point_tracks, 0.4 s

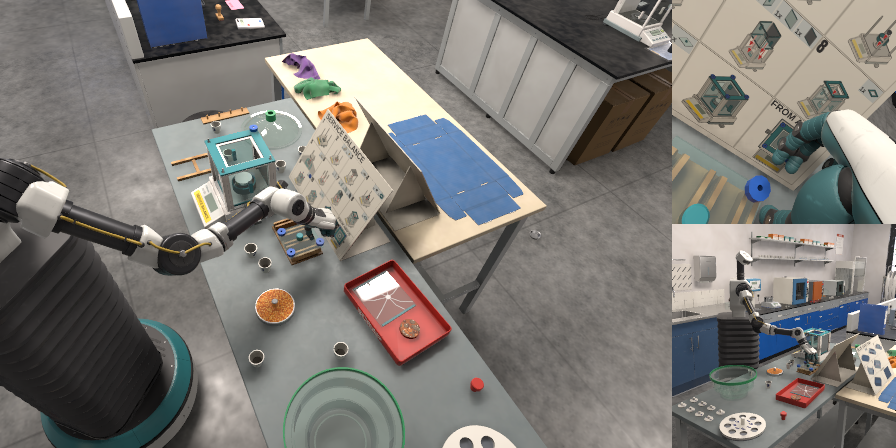R -50 31 1321, -6 64 76, 89 -30 33, 38, tips 15 21 124, 24 73 125, 6 73 125, -10 40 66, -21 39 59. Base. Camera 1123, 6 -64 -76
0: (320.3, 206.9, 1.229)
1: (310.3, 235.8, 1.311)
2: (327.1, 230.0, 1.330)
3: (0.015, 0.021, 0.124)
4: (0.024, 0.073, 0.125)
5: (0.006, 0.073, 0.125)
6: (-0.010, 0.040, 0.066)
7: (-0.021, 0.039, 0.059)
base: (0.000, 0.000, 0.000)

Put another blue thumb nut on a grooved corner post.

0: (320.3, 209.6, 1.242)
1: (310.5, 238.0, 1.324)
2: (327.2, 232.2, 1.343)
3: (0.015, 0.020, 0.124)
6: (-0.010, 0.040, 0.065)
